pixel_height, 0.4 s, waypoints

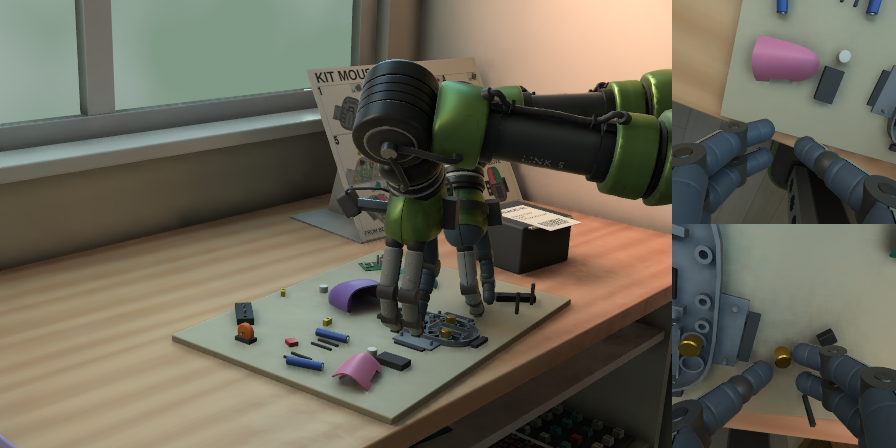R 196 426 1112, 23 97 6, 24 -11 96, 15, tips 0 -17 145, 12 15 147, -12 15 146. L 91 365 900, 0 100 0, 43 0 90, 14, tips 0 16 146, 12 -15 147, -12 -15 147. Base. Camera 457, 1 29 96, 100 -3 0

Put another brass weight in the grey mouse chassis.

R477298031500500500486t500505500i500493500m500492500 L395302103498548535501t500500500i500500500m500500500 B500500500
